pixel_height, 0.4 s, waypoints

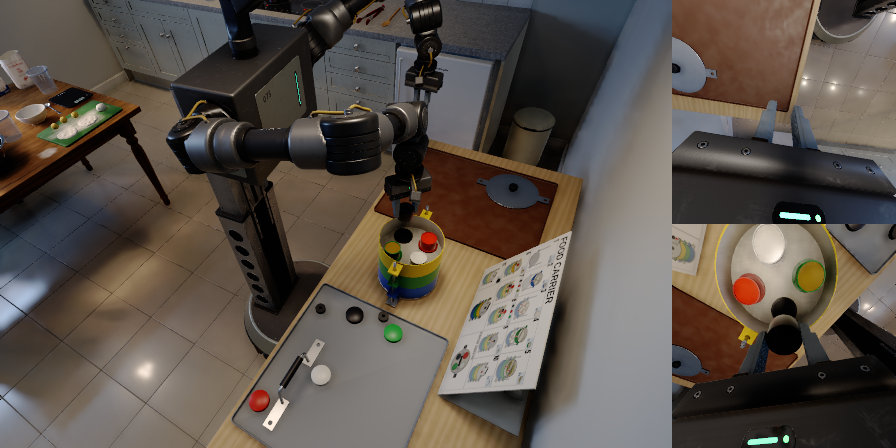R 135 773 727, 0 100 0, -96 0 -28, 43. L 234 721 1151, 0 100 0, -83 0 55, 22. Base. Camera 1013, -5 75 66, 100 7 0

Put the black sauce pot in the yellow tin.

R404223184500500500490 L420105292 B500500500
